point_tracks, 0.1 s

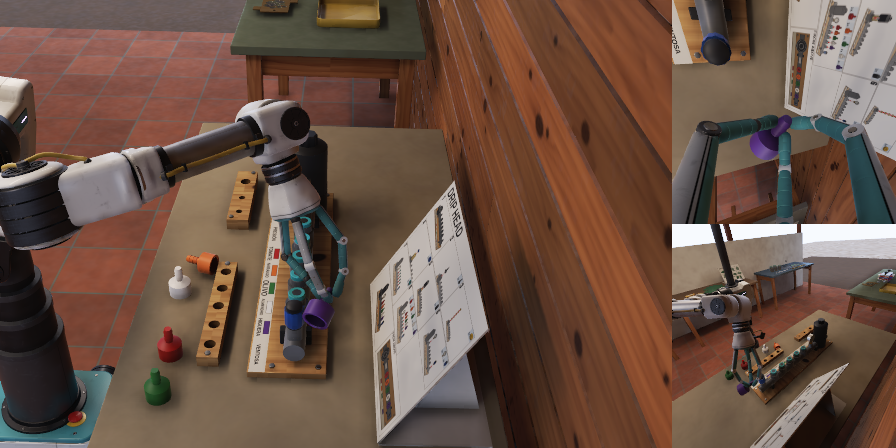R -14 113 1251, 32 91 27, 78 -10 -62, 13, tips 0 -14 201, 9 8 201, -10 7 200. Base. Camera 1024, 2 -83 -56
0: (302.0, 225.4, 1.219)
1: (318.8, 292.4, 1.261)
2: (334.5, 291.6, 1.241)
3: (0.000, -0.014, 0.201)
4: (0.009, 0.008, 0.201)
5: (-0.010, 0.007, 0.200)
base: (0.000, 0.000, 0.000)

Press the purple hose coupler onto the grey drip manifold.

0: (273.2, 222.4, 1.227)
1: (308.3, 269.6, 1.300)
2: (321.6, 272.1, 1.272)
3: (0.000, 0.015, 0.190)
4: (0.004, -0.014, 0.195)
5: (-0.008, -0.013, 0.195)
